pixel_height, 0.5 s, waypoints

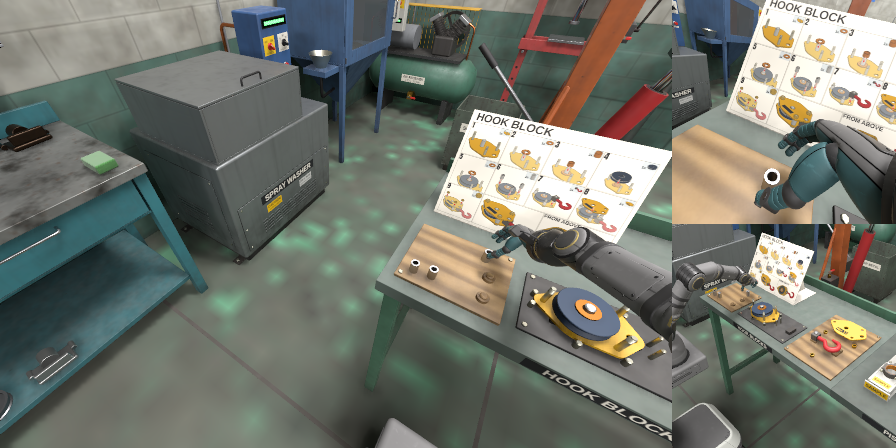R 384 516 455, -41 86 29, 57 0 82, 55, tips 13 6 105, 21 74 106, 5 73 105. Base. Camera 571, 0 70 72, 100 0 0

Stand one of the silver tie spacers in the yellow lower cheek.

R492249043501500500489t500506500i499493500m500492500 B500500500
